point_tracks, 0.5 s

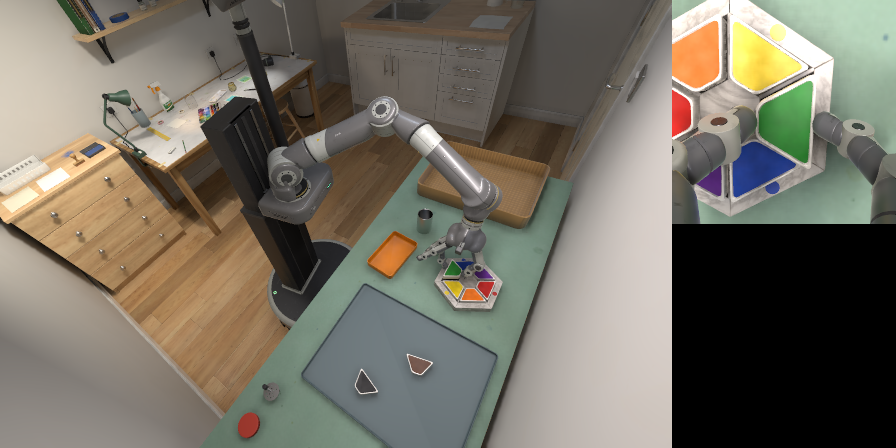R 398 146 1014, -4 82 58, -80 -37 47, 43, tips 0 -33 176, 30 114 166, 0 33 178, -30 106 171. Base. Camera 987, -15 -64 -76
0: (464.6, 238.6, 0.945)
1: (463.8, 271.1, 0.999)
2: (445.3, 262.9, 1.029)
3: (0.000, -0.033, 0.176)
4: (0.030, 0.114, 0.166)
5: (0.000, 0.033, 0.178)
6: (-0.030, 0.106, 0.171)
base: (0.000, 0.000, 0.000)

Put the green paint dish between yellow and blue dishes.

0: (463.5, 241.3, 0.956)
1: (460.7, 272.3, 1.014)
2: (446.6, 266.0, 1.036)
3: (0.000, -0.029, 0.175)
5: (0.000, 0.027, 0.176)
